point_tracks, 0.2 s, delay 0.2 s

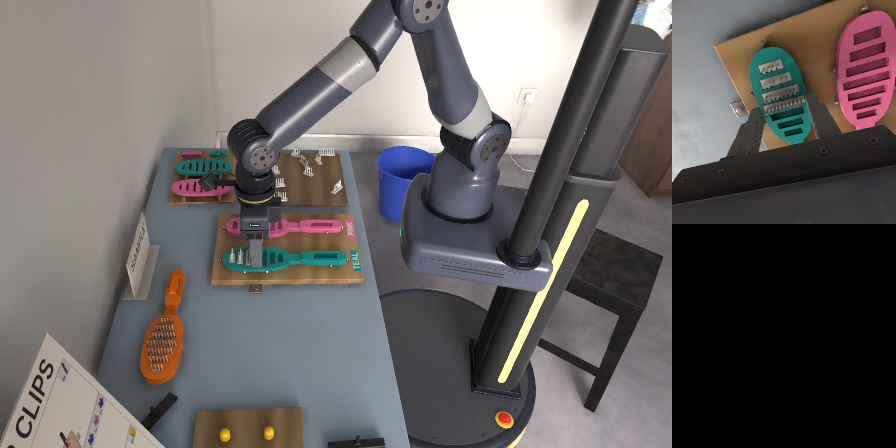R -147 48 993, -7 77 63, -9 -64 76, 51. Base. Camera 717, 8 -77 -63
0: (254.2, 197.0, 0.917)
1: (255.3, 262.0, 0.966)
2: (256.3, 236.2, 1.020)
base: (0.000, 0.000, 0.000)

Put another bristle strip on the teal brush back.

0: (254.6, 179.3, 0.914)
1: (255.3, 245.6, 0.962)
2: (256.9, 220.8, 1.016)
